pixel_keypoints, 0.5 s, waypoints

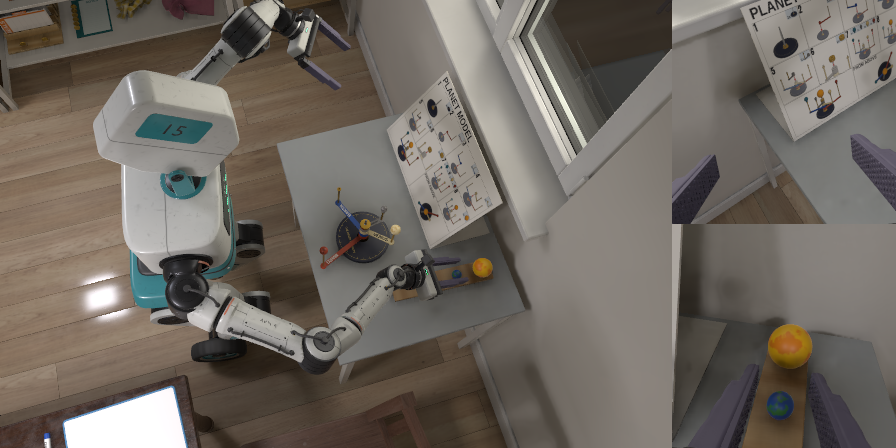R 346 132 1642, 80 -3 60, 29 90 -33, 49. L 12 -447 1646, 70 40 59, -20 90 -38, 128. Base. Camera 1646, 3 -35 -93

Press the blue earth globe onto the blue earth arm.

R591574504616552504625586504 L473226500 B500500500
